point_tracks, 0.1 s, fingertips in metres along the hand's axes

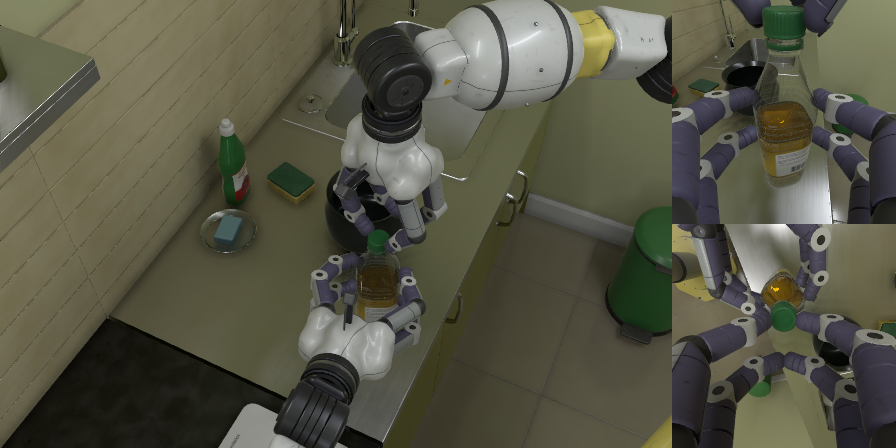R 91 -1 1278, 5 60 80, -74 -52 43, 29, tips 29 -27 234, 29 27 234, -29 10 228, -29 -10 228. L 72 105 1360, 32 -51 80, 95 23 -23, 72, tips 29 46 234, 29 -51 234, -29 -48 234, -29 49 234. Camera 1302, -2 -64 -77
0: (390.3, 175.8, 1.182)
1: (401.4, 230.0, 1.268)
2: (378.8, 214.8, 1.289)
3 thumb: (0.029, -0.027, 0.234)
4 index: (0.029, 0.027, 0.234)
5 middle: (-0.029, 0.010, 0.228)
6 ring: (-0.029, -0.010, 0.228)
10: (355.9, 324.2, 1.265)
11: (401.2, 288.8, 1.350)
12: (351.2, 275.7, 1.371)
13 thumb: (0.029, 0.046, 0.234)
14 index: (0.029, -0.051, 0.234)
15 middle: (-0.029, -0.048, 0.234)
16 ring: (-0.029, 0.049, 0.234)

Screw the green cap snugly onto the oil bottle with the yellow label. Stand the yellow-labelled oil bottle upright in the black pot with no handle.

0: (394.9, 179.1, 1.177)
1: (399.8, 234.3, 1.262)
2: (390.6, 219.7, 1.282)
3 thumb: (0.029, 0.004, 0.221)
4 index: (0.029, -0.017, 0.213)
5 middle: (-0.029, -0.014, 0.215)
6 ring: (-0.029, 0.014, 0.215)
10: (356.4, 323.8, 1.262)
11: (397.6, 287.3, 1.349)
12: (355.4, 276.1, 1.367)
13 thumb: (0.029, 0.029, 0.230)
14 index: (0.029, -0.024, 0.227)
15 middle: (-0.029, -0.021, 0.227)
16 ring: (-0.029, 0.022, 0.227)
